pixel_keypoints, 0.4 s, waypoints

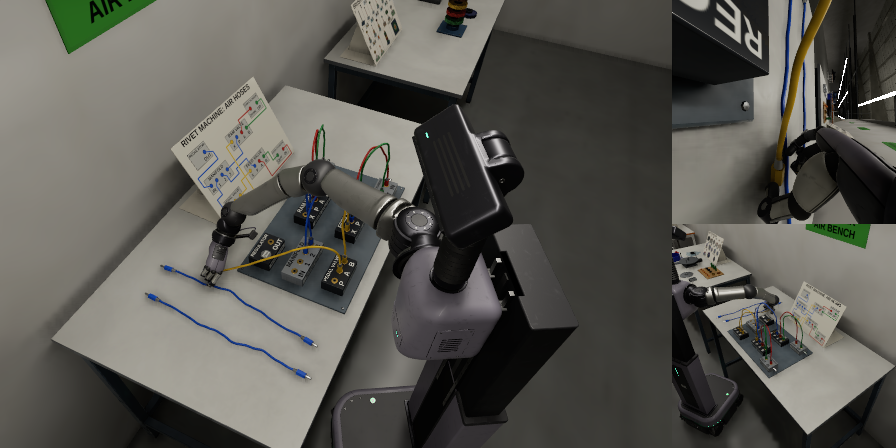R -362 149 1325, -54 56 63, 3 76 -65, 26, tips 13 12 90, 13 66 92, 5 37 62, -8 34 55. Base. Camera 1118, 4 -65 -76

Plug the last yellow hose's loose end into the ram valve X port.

R389536488t500500500i500500500m500500500r500500500 B500500500
